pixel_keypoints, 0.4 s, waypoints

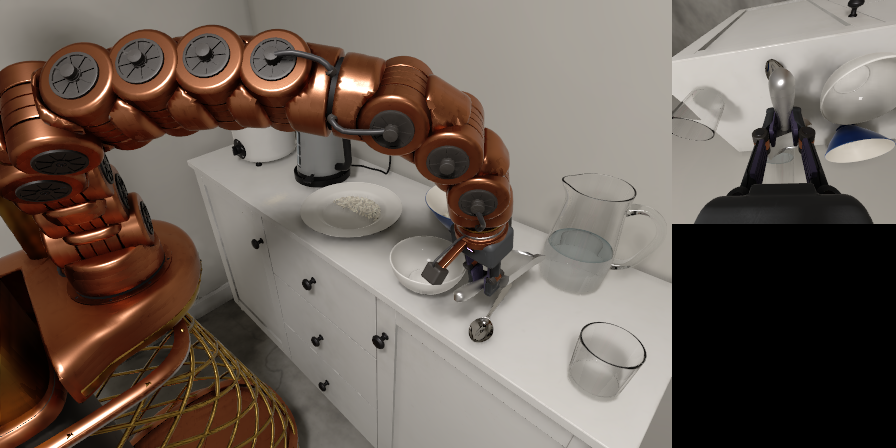R 238 91 619, 29 66 69, -59 -44 67, 17. Camera 570, -7 -82 -57

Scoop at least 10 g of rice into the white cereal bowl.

R628484520639565519629557502
